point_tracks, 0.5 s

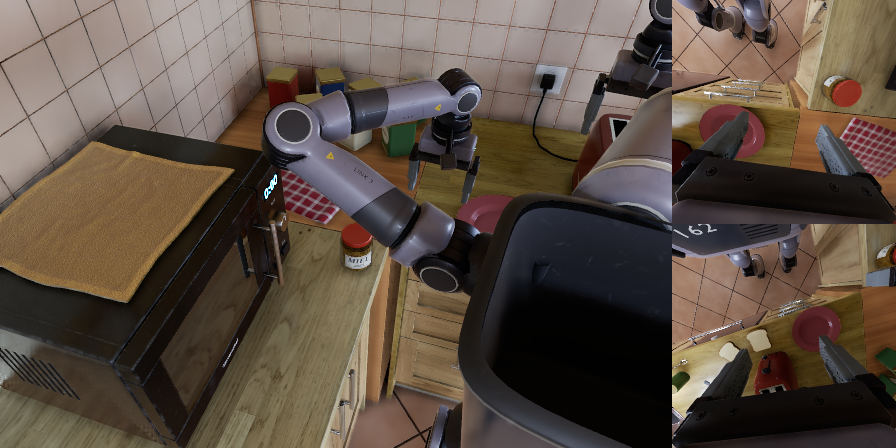R 464 -150 778, 2 72 69, -90 -29 33, 94. L 201 -70 935, 0 70 71, -93 -26 26, 94. Camera 844, -2 -72 -69
0: (653.0, 60.4, 0.695)
1: (659.6, 139.1, 0.760)
2: (582.9, 123.0, 0.797)
10: (447.8, 136.0, 0.850)
11: (409.5, 180.2, 0.950)
12: (467.1, 194.3, 0.920)

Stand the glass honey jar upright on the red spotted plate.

0: (653.1, 60.5, 0.695)
1: (659.7, 139.2, 0.760)
2: (582.9, 123.1, 0.797)
10: (421.0, 137.2, 0.874)
11: (383.5, 180.8, 0.970)
12: (440.0, 190.7, 0.955)
